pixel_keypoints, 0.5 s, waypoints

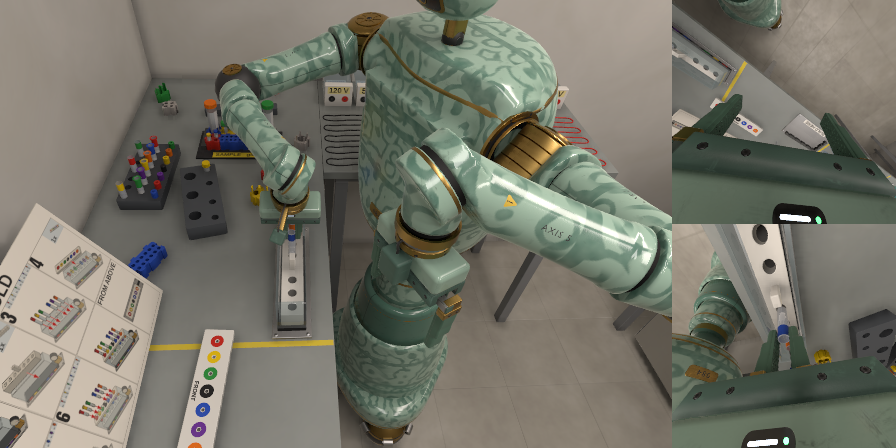R -92 17 919, -7 50 86, -100 0 -8, 15. L 90 100 577, -6 70 71, 50 64 -59, 110. Base. Camera 805, 5 -70 -72

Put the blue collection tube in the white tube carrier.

R455472513462518511448518512 L585520500 B500500500
